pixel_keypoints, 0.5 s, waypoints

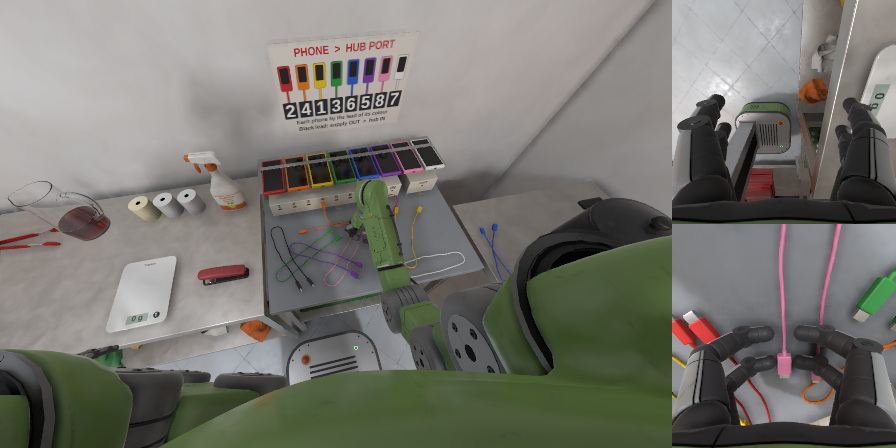R 101 48 844, 0 53 85, -90 -38 24, 18, tips 19 -17 130, 18 18 130, -18 17 130, -18 -17 130. L -572 381 528, 0 53 85, -17 -84 52, 126, tips 18 74 147, 18 -74 147, -18 -74 147, -18 74 147. Base. Camera 739, 0 -53 -85

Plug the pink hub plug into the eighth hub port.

R529492502528520503523516500t500506500i500492500m500498501r500501500 L201747500
